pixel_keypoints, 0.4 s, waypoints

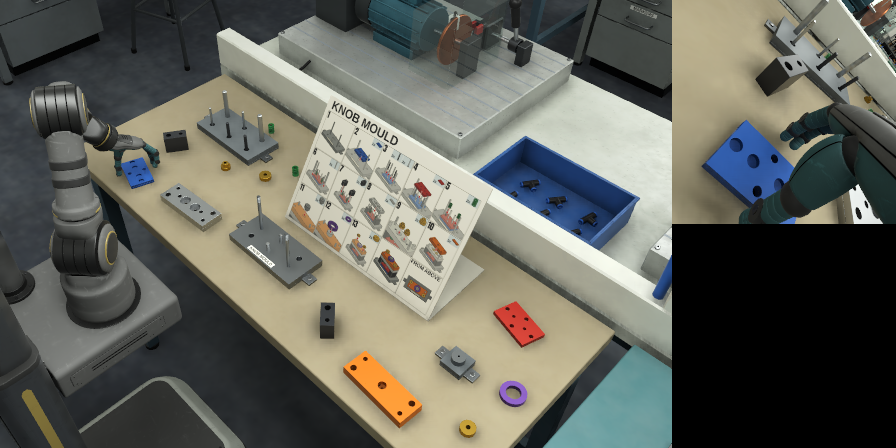R -483 -138 1715, 0 70 71, 89 -33 33, 72, tips 13 -4 105, 18 81 105, 3 82 105. Base. Camera 1151, 0 -70 -71

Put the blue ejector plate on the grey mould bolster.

R292360505286426506317411504t500506500i500492500m500492500 B500500500
